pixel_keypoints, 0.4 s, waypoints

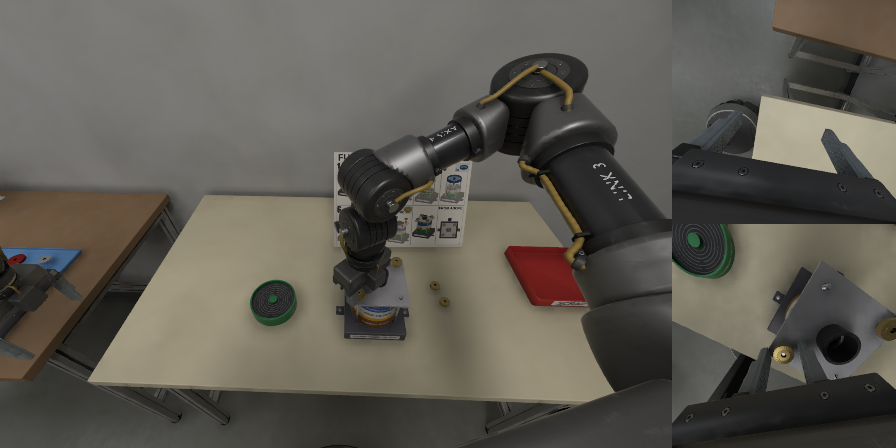R 51 150 574, 0 72 69, 75 -46 48, 38. L -563 195 528, 0 72 70, 5 -69 72, 110. Base. Camera 1519, 0 -72 -69

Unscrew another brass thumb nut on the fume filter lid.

R526550501517609510528595491 L163596499 B500500500
